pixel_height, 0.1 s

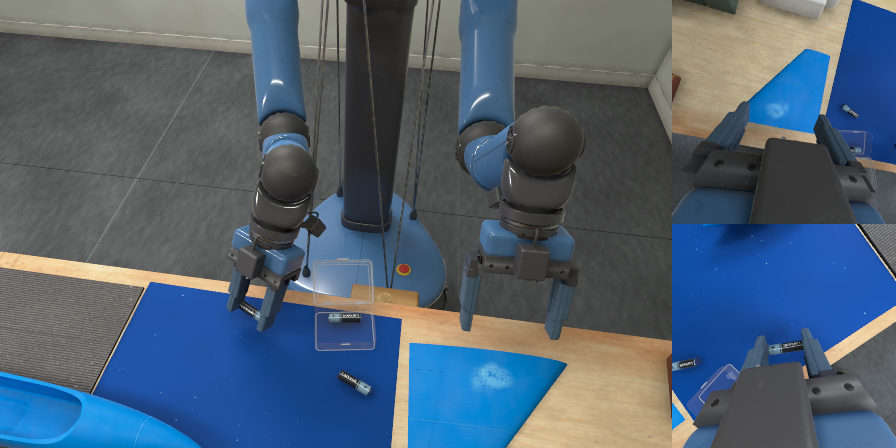R -124 661 419, -28 87 -40, -81 0 58, 49. L 214 556 338, -5 88 -46, -99 0 11, 94. Camera 702, 0 74 67, 100 0 0

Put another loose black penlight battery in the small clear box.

R280307055500473500486 L509320146
